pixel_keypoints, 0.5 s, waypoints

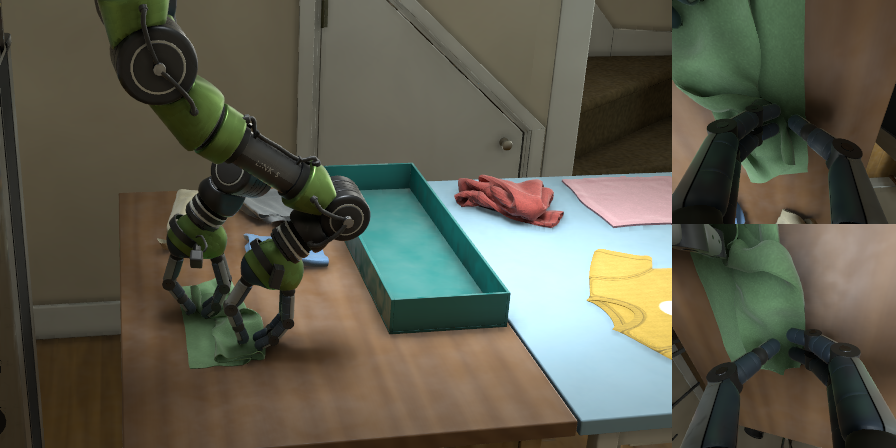R -123 165 1553, -28 90 33, 94 19 27, 7, tips 0 -13 146, 12 11 146, -12 12 146. L -214 126 1640, -3 92 40, -100 -2 -3, 8, tips 0 13 145, 12 -12 147, -12 -12 146. Base. Camera 788, 4 -92 -39

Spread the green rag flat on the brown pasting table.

R446559501415664501436669502t500500500i500502501m500501501 L361517501352621501373622501t500500500i500499501m500496502 B500500500
